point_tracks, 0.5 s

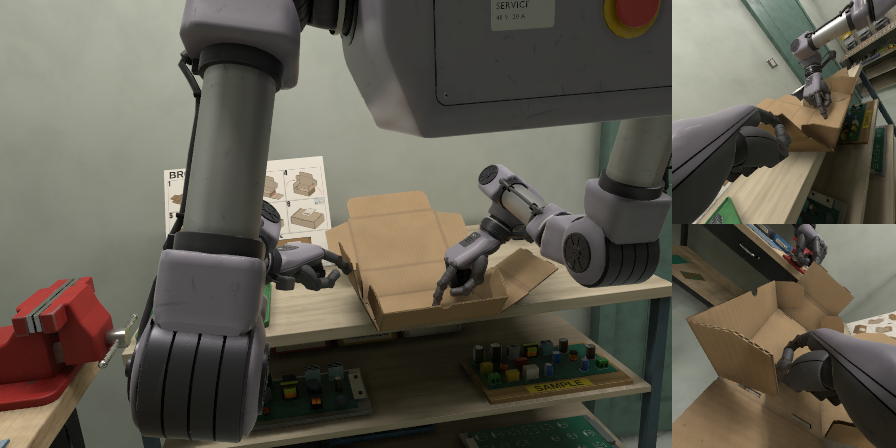R 258 152 985, 0 97 24, -99 3 -12, 0, tips 32 78 94, 26 110 121, 5 40 64, -11 37 59, -27 36 54. L -22 122 851, 35 74 58, -50 67 -55, 0, tips 33 -78 95, 26 -109 122, 5 -40 64, -11 -37 59, -27 -36 54. Base. Camera 1268, -8 -97 -25
0: (467.5, 241.0, 0.957)
1: (468.7, 298.5, 0.986)
2: (459.1, 299.0, 0.984)
3: (0.032, 0.078, 0.094)
4: (0.026, 0.110, 0.121)
5: (0.005, 0.040, 0.064)
6: (-0.011, 0.037, 0.059)
7: (-0.027, 0.036, 0.054)
10: (294.8, 243.9, 0.781)
11: (319.4, 297.9, 0.845)
12: (325.4, 289.3, 0.856)
13: (0.033, -0.078, 0.095)
14: (0.026, -0.109, 0.122)
15: (0.005, -0.040, 0.064)
16: (-0.011, -0.037, 0.059)
17: (-0.027, -0.036, 0.054)
base: (0.000, 0.000, 0.000)

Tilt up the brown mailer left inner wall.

0: (466.7, 246.8, 0.956)
1: (471.2, 303.6, 0.986)
2: (461.6, 304.6, 0.984)
3: (0.033, 0.078, 0.095)
4: (0.025, 0.088, 0.126)
7: (-0.027, 0.036, 0.055)
10: (264.4, 262.9, 0.734)
11: (291.3, 316.6, 0.802)
12: (297.0, 306.9, 0.814)
14: (0.026, -0.112, 0.121)
16: (-0.011, -0.037, 0.060)
17: (-0.026, -0.036, 0.055)
